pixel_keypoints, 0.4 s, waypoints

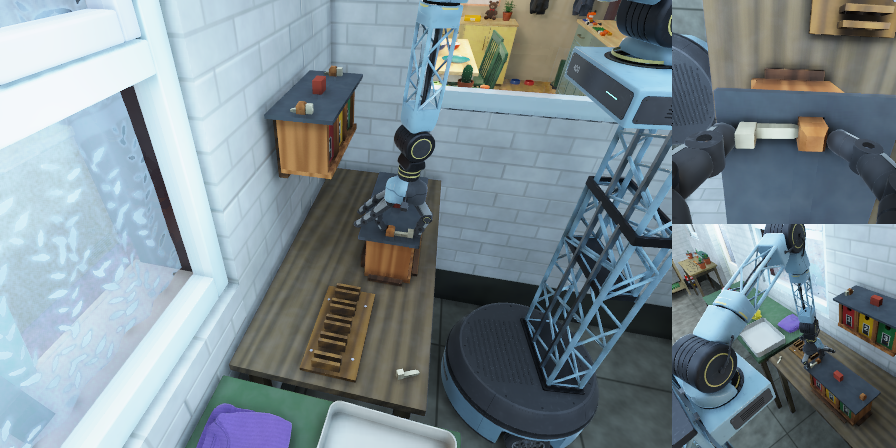R 190 9 1152, -3 79 62, -97 -18 18, 79, tips 0 -54 176, 30 122 160, 0 49 178, -30 124 157. Base. Camera 923, 0 -79 -61

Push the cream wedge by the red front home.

R567453502576508503546499500t500499500i500502498m500492500r500499501 B499500500
